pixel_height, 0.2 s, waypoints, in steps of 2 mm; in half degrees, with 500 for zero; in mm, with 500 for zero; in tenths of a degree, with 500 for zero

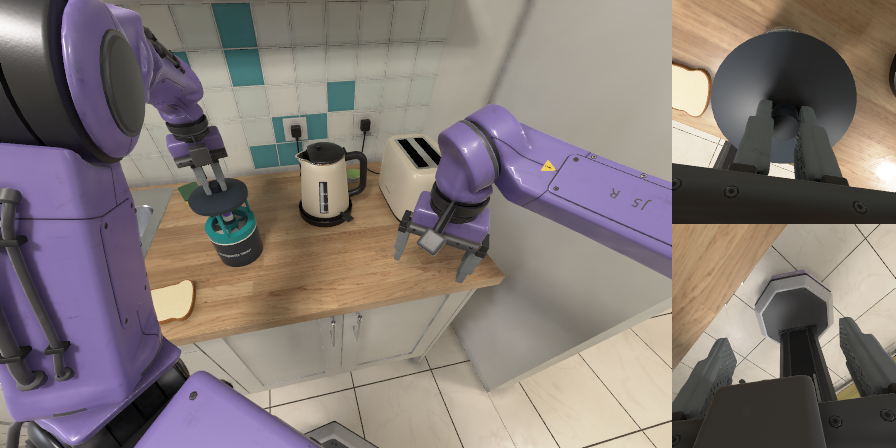R 161 348 256, 0 100 0, 90 0 -44, 94. L -276 340 461, 0 100 1, 88 0 47, 23. Base. Camera 1483, 0 71 70, 100 0 0

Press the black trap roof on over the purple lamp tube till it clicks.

R428260567 L214185571499500499527
